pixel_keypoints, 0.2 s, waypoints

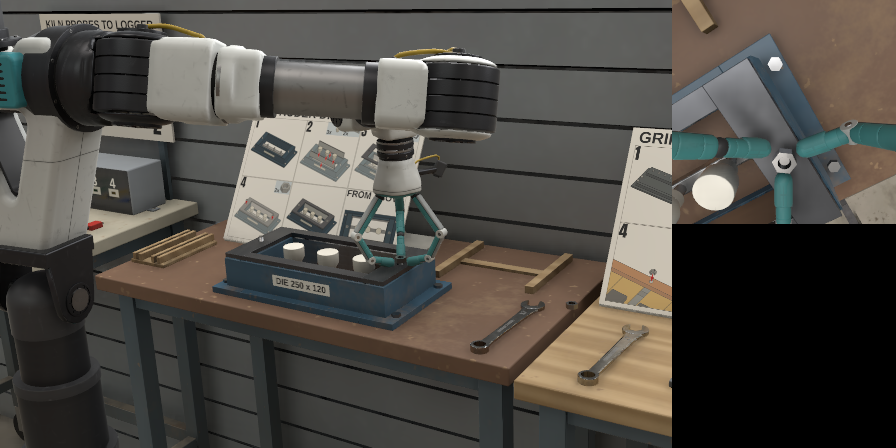R 109 85 1574, 7 95 30, -8 30 -95, 24, tips 0 -19 167, 16 9 167, -16 9 167. Base. Camera 1467, -6 -95 -30

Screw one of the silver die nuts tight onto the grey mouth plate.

R561472500564569497564580502t500505500i496498500m505498500 B500500500
